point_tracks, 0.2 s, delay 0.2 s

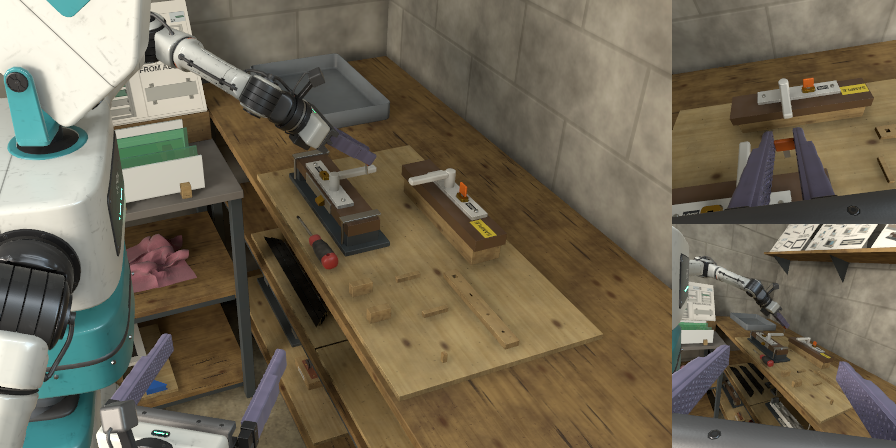R -132 151 891, 24 -48 84, 97 9 -22, 128. L 57 -138 1528, 74 34 59, 38 52 -77, 23. Base. Camera 933, 0 -83 -56
0: (176.4, 428.3, 0.789)
1: (160.0, 346.3, 0.907)
2: (281.2, 363.3, 0.874)
10: (318.1, 127.8, 1.458)
11: (368.3, 157.8, 1.512)
12: (359.5, 148.1, 1.545)
base: (0.000, 0.000, 0.000)

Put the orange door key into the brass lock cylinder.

0: (176.2, 428.1, 0.790)
1: (160.3, 346.2, 0.908)
2: (281.3, 363.4, 0.874)
10: (288.7, 116.6, 1.528)
11: (334.8, 144.0, 1.592)
12: (331.1, 139.7, 1.607)
